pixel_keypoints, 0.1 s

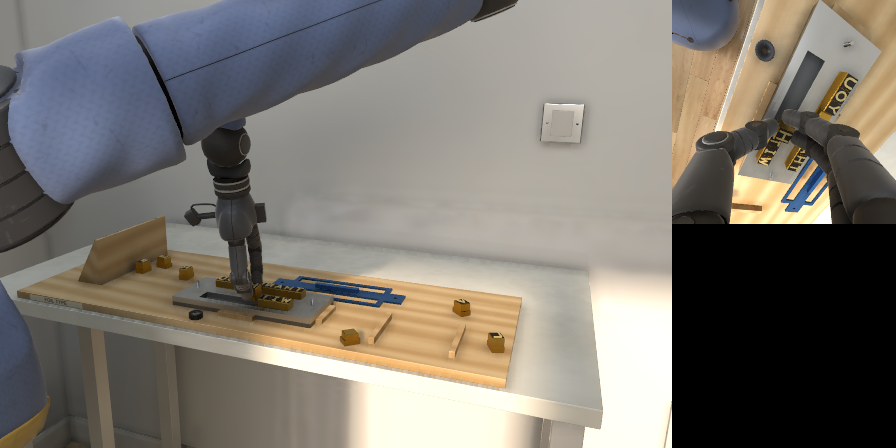R -160 108 1061, 7 90 42, -3 -42 91, 9, tips 0 -19 176, 15 7 176, -15 19 178. Base. Camera 447, 1 -97 -26

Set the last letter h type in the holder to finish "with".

R402502500411596505412587497t500504499i500500500m500495499 B500500500
